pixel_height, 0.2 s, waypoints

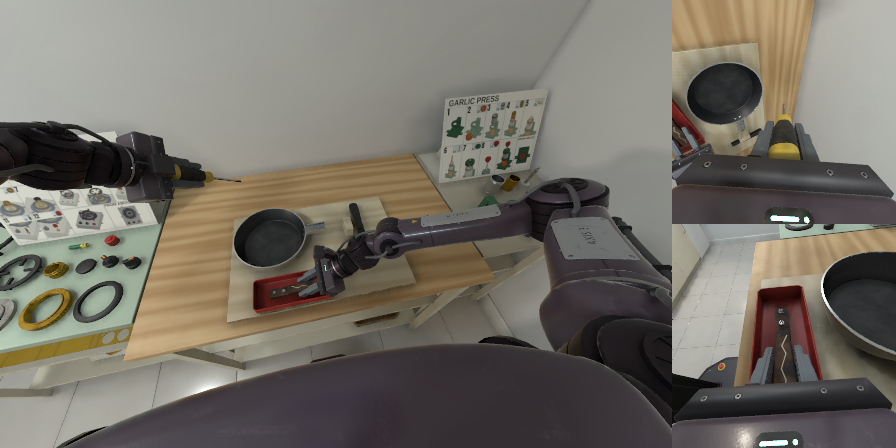R -89 599 230, -75 65 -16, -21 0 98, 29. L -303 325 371, 29 71 65, -14 -63 76, 29. Base. Camera 632, 0 80 60, 100 0 0

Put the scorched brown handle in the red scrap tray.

R302286032500499500513 L194175307500500500471 B500500500
